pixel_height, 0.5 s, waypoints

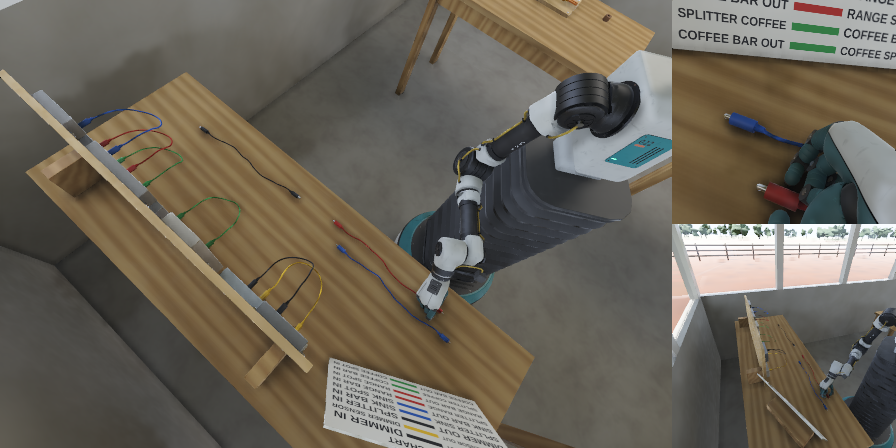R 434 1012 135, 34 90 -28, -63 0 -78, 12, tips 17 28 106, 17 67 108, 7 43 74, -10 40 66, -22 40 59. Base. Camera 1009, 10 92 38, 99 -11 0

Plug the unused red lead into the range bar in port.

R435308000500500500492t500505500i501495500m500500500r500500500l500501499 B500500500
